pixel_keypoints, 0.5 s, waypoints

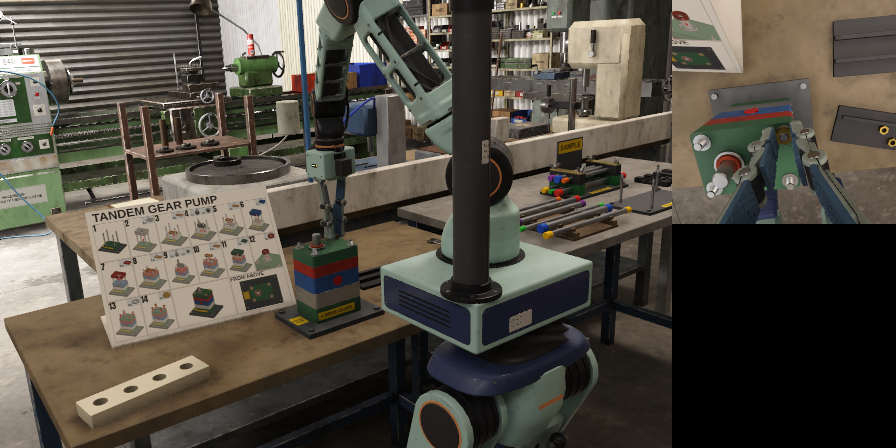R -4 10 1489, 5 96 27, 73 -22 65, 16. Base. Camera 608, -5 -96 -27

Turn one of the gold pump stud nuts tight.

R495428499497509492498501507 B500500500
